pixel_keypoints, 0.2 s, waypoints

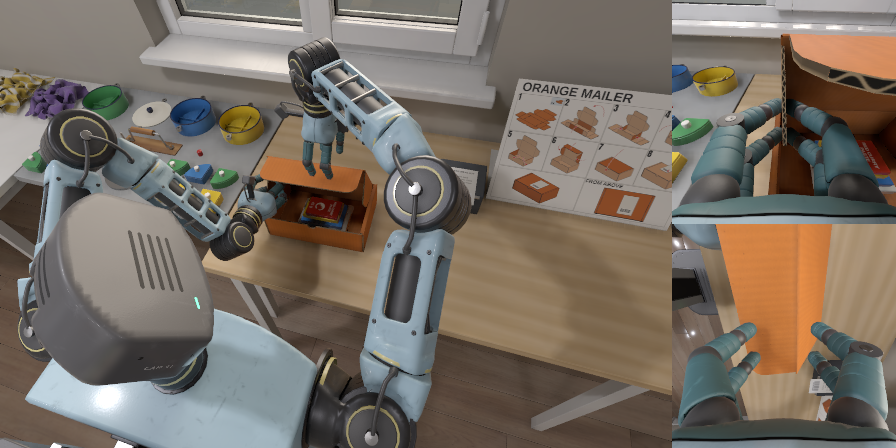R -21 -136 803, 6 55 83, 29 -81 51, 56, tips 19 -36 131, 19 36 131, -19 36 131, -19 -36 131. L -152 -103 933, 26 -63 73, 96 16 -21, 0, tips 19 5 130, 19 -7 130, -19 -6 131, -19 6 130. Base. Camera 821, -7 -58 -81

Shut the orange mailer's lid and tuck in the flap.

R476344533478426532488391526t500500500i500500500m500500500r500500500 L417480501441436501433435501t500475484i500534476m500535472r500466474 B500500500
